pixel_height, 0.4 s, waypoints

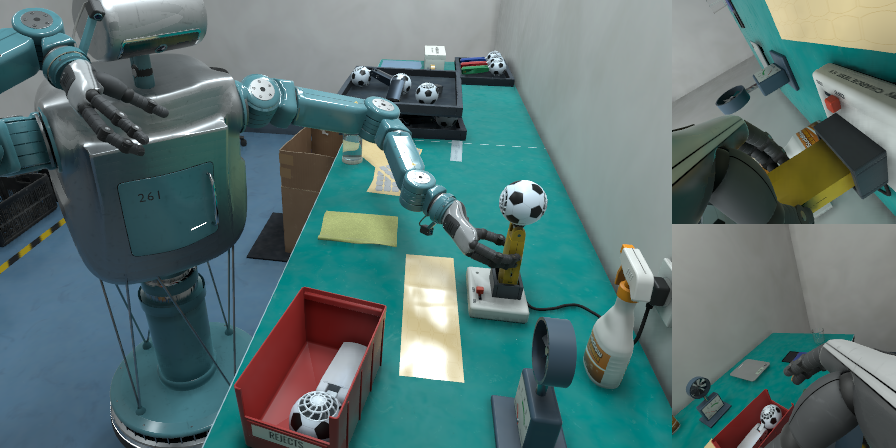R -266 238 686, 83 56 5, 4 3 -100, 96, tips 15 -12 123, 21 106 124, 4 106 125. L 331 532 799, 95 26 -17, 18 0 98, 43, tips 15 -17 124, 21 -75 125, 4 -75 125. Camera 649, 0 51 86, 100 0 0

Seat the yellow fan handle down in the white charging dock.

R149124411 L507256107500500500485t503466490i499524494m500513496
